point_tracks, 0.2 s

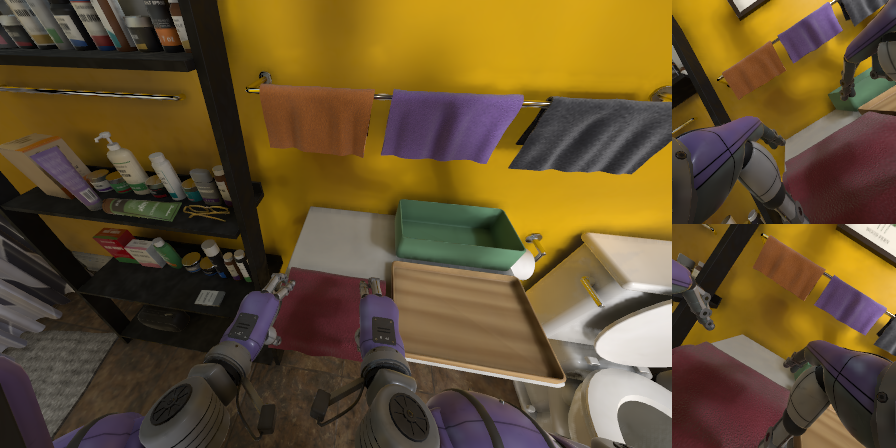R 57 182 451, -2 31 95, 14 -94 31, 96, tips 15 -13 123, 24 106 124, 7 106 125, -10 40 66. L -111 178 465, 15 25 96, -13 96 -23, 96, tips 15 13 123, 24 -102 126, 6 -106 125, -10 -40 66. Base. Head 9 45. Camera 533, 0 -71 -70
0: (374.5, 318.9, 0.337)
1: (360.1, 345.3, 0.433)
2: (366.1, 283.9, 0.470)
3: (0.015, -0.013, 0.123)
4: (0.024, 0.106, 0.124)
5: (0.007, 0.106, 0.125)
6: (-0.010, 0.040, 0.066)
10: (252.3, 317.6, 0.350)
11: (276.0, 339.0, 0.451)
12: (286.5, 280.2, 0.478)
13: (0.015, 0.013, 0.123)
14: (0.024, -0.102, 0.126)
15: (0.006, -0.106, 0.125)
16: (-0.010, -0.040, 0.066)
base: (0.000, 0.000, 0.000)
head: (0.161, 0.779)

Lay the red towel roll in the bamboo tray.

0: (374.4, 312.5, 0.346)
1: (359.4, 341.2, 0.440)
2: (365.3, 281.0, 0.478)
3: (0.015, -0.012, 0.123)
4: (0.024, 0.106, 0.125)
5: (0.007, 0.107, 0.126)
10: (255.8, 309.8, 0.360)
11: (278.7, 334.0, 0.459)
12: (289.2, 276.4, 0.488)
13: (0.015, 0.012, 0.124)
14: (0.024, -0.105, 0.124)
head: (0.163, 0.779)
